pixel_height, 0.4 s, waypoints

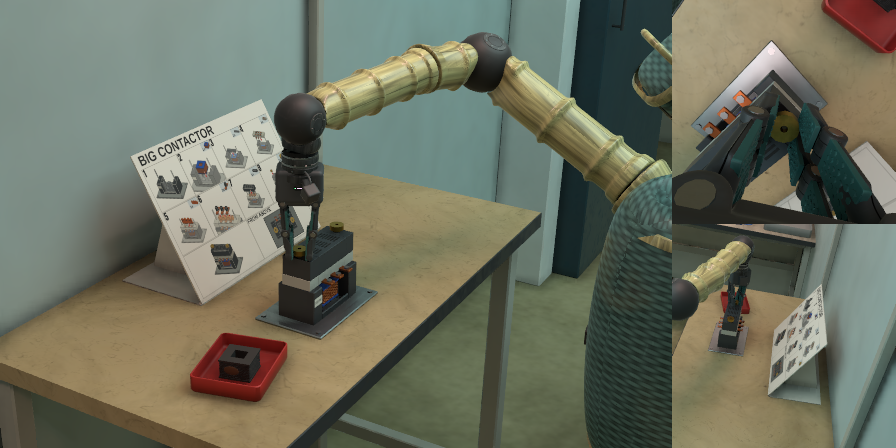R -52 786 1700, 0 100 -1, -100 0 1, 21. Camera 937, 1 40 92, 100 -1 0

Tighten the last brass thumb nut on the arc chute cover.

R298244150500602500490
